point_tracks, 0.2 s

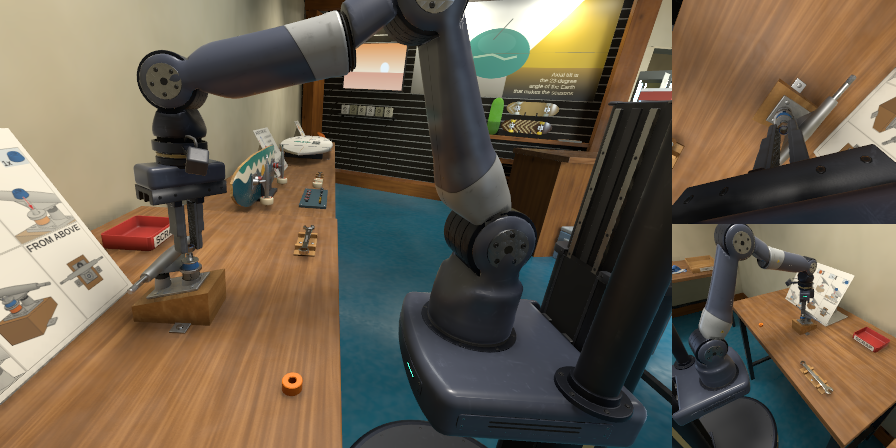R -224 28 495, -7 94 33, -60 22 -77, 13. Base. Camera 323, 7 -94 -33
0: (181.0, 162.3, 0.456)
1: (197.7, 238.5, 0.508)
2: (177.0, 244.3, 0.482)
base: (0.000, 0.000, 0.000)

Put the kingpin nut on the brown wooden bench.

0: (191.7, 156.9, 0.454)
1: (204.5, 235.5, 0.499)
2: (190.6, 237.9, 0.487)
